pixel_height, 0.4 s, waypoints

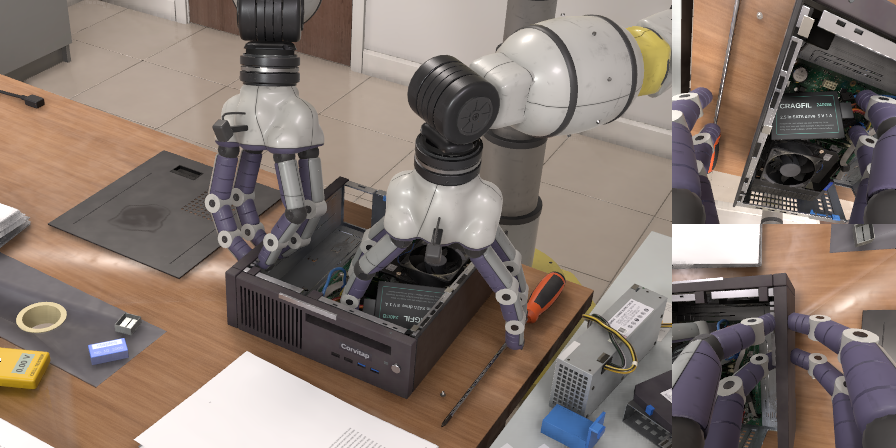R -81 849 1224, -1 93 -37, -84 19 51, 10, tips 29 -19 234, 29 16 232, -29 20 233, -29 -7 232. L 157 886 1137, 1 100 7, -98 0 21, 202, tips 29 115 235, 29 -115 234, -29 -116 235, -29 118 233. Camera 930, 1 55 84, 100 -2 0

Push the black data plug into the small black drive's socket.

R268247084499501498490t501530486i500462478m500462480r500532482 L433309045500505500499t501500500i500500500m500500500r500505499
